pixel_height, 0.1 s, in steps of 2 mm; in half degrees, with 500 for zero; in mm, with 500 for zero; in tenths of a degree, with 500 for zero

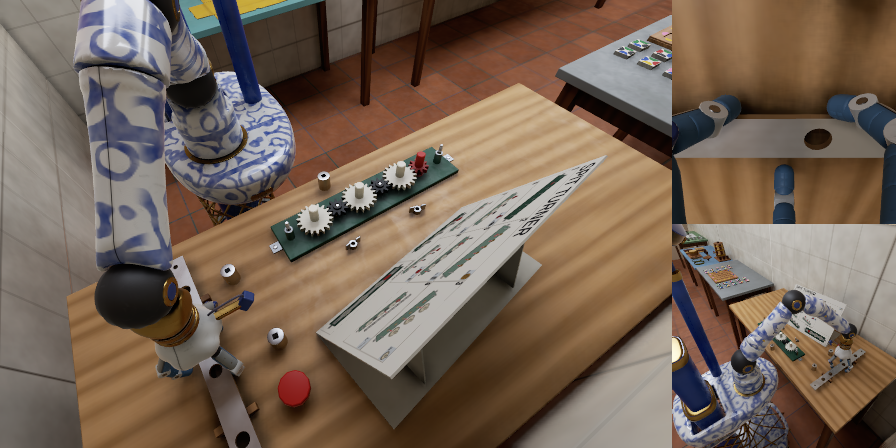R -236 559 125, -5 100 -3, 5 -3 -100, 73, tips 0 -45 146, 39 23 147, -38 22 147. Base. Camera 1423, -4 82 57, 100 5 0

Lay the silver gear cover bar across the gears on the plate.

R211353432500500500496t500500500i500500500m509495500 B500500500
